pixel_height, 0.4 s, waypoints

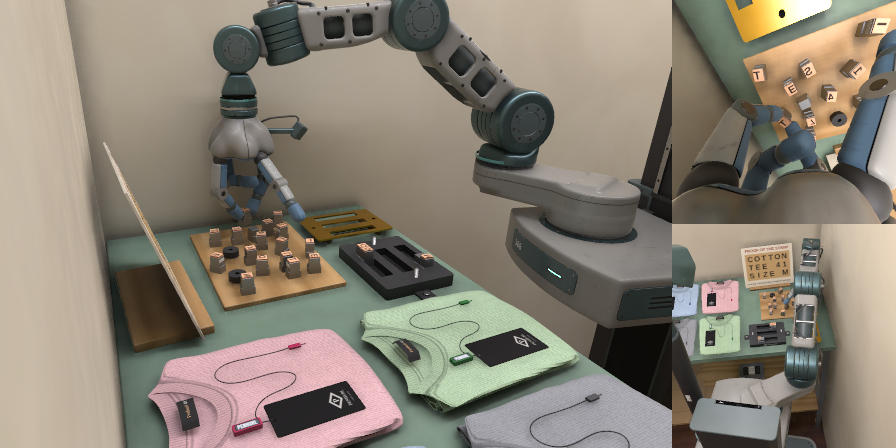R -152 296 799, 0 100 0, -61 0 -79, 12, tips 0 -16 157, 126 0 136, 0 16 157, 23 0 98. Base. Camera 353, 1 37 93, 100 -2 0

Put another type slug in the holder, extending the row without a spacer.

R254198079501461498488t500502499i500500500m500496499r500500500 B500500500
